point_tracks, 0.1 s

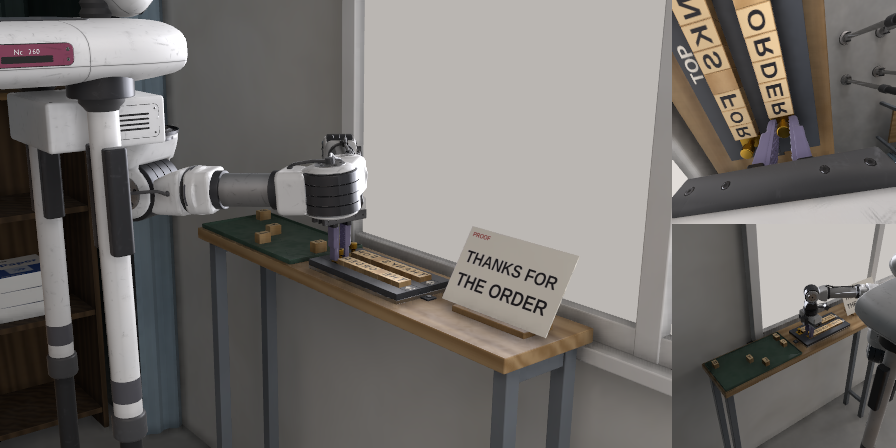R 7 63 1856, 0 97 25, -80 16 -58, 16. Base. Camera 564, 0 -97 -25
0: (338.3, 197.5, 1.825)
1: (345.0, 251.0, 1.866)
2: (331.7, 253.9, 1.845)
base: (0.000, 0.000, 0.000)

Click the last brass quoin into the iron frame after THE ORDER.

0: (338.5, 203.1, 1.828)
1: (342.1, 257.0, 1.865)
2: (334.7, 258.6, 1.853)
